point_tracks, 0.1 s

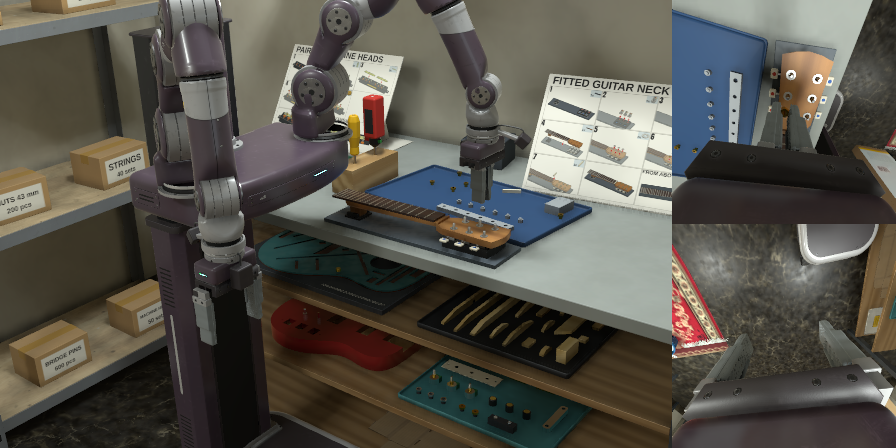R -171 163 1396, 5 92 39, 64 -33 70, 94. L 307 -61 1787, 4 92 39, -68 32 -66, 12. Base. Camera 767, -5 -92 -39
0: (224.0, 255.7, 1.350)
1: (205.4, 336.2, 1.356)
2: (255.3, 307.9, 1.436)
10: (481.7, 139.6, 1.740)
11: (476.1, 196.2, 1.777)
12: (484.6, 191.8, 1.798)
base: (0.000, 0.000, 0.000)

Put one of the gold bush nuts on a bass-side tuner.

0: (224.1, 255.7, 1.350)
1: (205.4, 336.1, 1.357)
2: (255.4, 307.9, 1.436)
10: (480.1, 146.7, 1.742)
11: (475.1, 203.0, 1.779)
12: (482.1, 199.1, 1.798)
